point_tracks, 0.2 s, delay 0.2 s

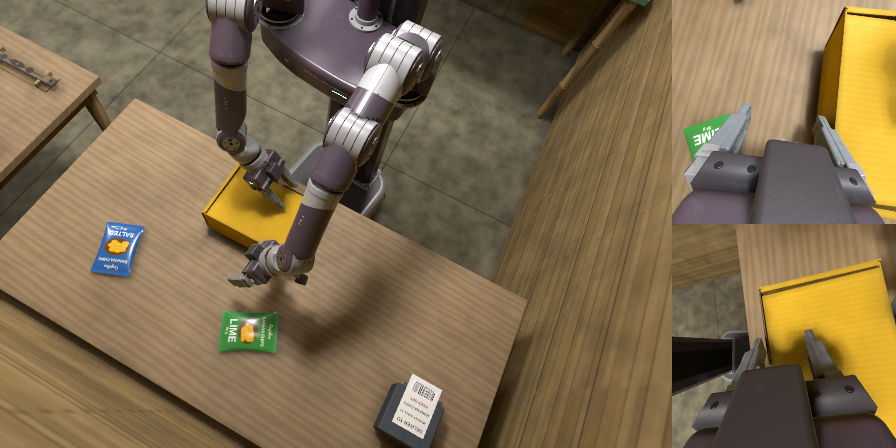R -132 -79 1124, 46 55 70, -46 82 -34, 57. L -222 101 1063, -62 14 77, 46 -73 50, 90. Base. Camera 1114, 8 -40 -91
0: (257.7, 163.0, 1.039)
1: (291.8, 181.1, 1.137)
2: (276.9, 204.7, 1.111)
10: (269.3, 260.5, 0.971)
11: (257.1, 246.9, 1.091)
12: (231.7, 281.6, 1.036)
base: (0.000, 0.000, 0.000)

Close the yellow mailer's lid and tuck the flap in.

0: (257.5, 159.7, 1.027)
1: (288.3, 184.4, 1.117)
2: (280.8, 196.0, 1.104)
10: (266.8, 263.5, 0.954)
11: (250.2, 255.5, 1.064)
12: (233.7, 278.1, 1.029)
